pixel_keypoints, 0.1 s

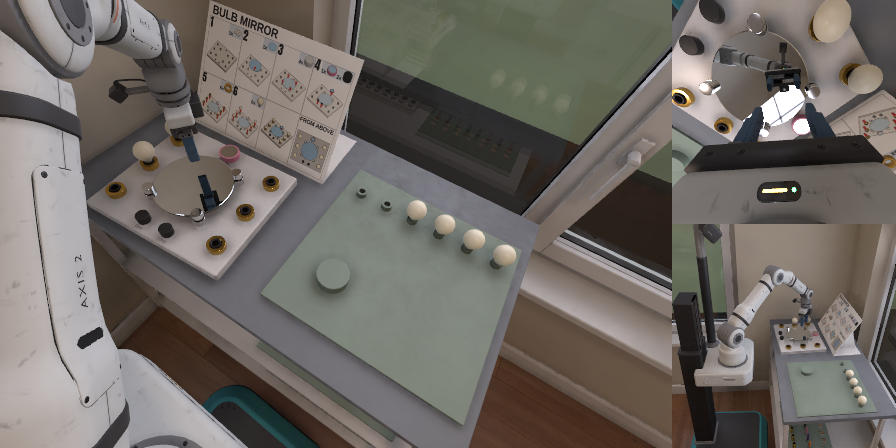R -318 -172 750, -9 55 83, -40 -78 48, 61. Base. Camera 671, 8 -56 -82

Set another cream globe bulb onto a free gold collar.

R364319497384406501370371495 B500500500
